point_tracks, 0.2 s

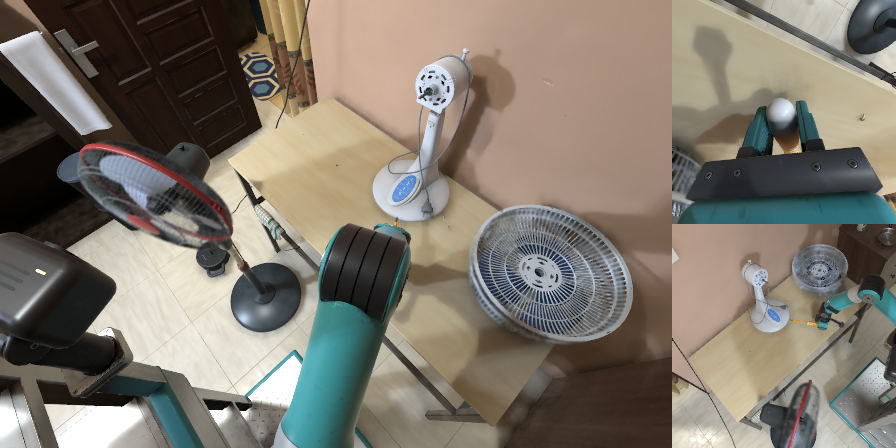R 129 141 840, 8 47 88, -96 -19 19, 30. Camera 1589, -6 -51 -86
0: (387.0, 259.8, 0.735)
1: (393.7, 278.8, 0.835)
2: (374.6, 274.6, 0.845)

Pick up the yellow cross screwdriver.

0: (383.5, 246.9, 0.716)
1: (386.0, 266.9, 0.819)
2: (378.3, 265.0, 0.823)
